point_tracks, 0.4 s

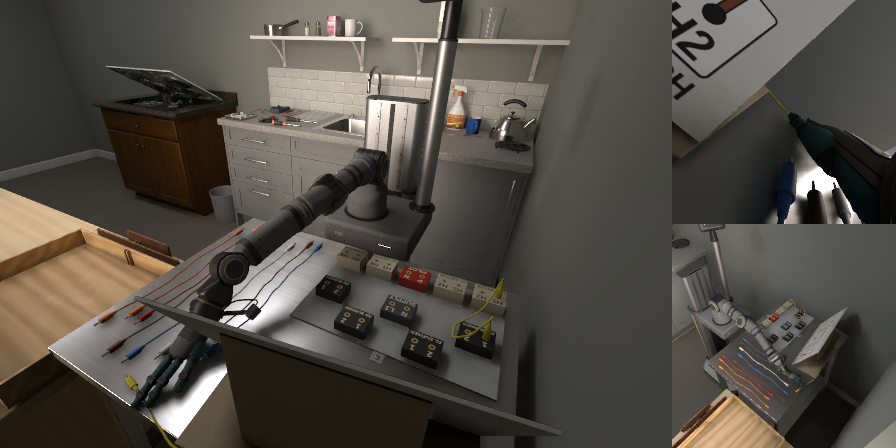R -274 288 610, -14 96 25, -44 17 -88, 25, tips 46 87 63, 23 120 81, 4 129 85. Base. Camera 621, 1 -87 -49
0: (187.3, 322.7, 0.580)
1: (195.4, 373.4, 0.630)
2: (174.8, 387.8, 0.590)
3: (0.046, 0.087, 0.063)
4: (0.023, 0.120, 0.081)
5: (0.004, 0.129, 0.085)
base: (0.000, 0.000, 0.000)

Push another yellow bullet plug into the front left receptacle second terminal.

0: (188.4, 324.3, 0.582)
1: (196.4, 374.7, 0.633)
2: (176.1, 389.1, 0.593)
4: (0.022, 0.121, 0.082)
5: (0.004, 0.129, 0.086)
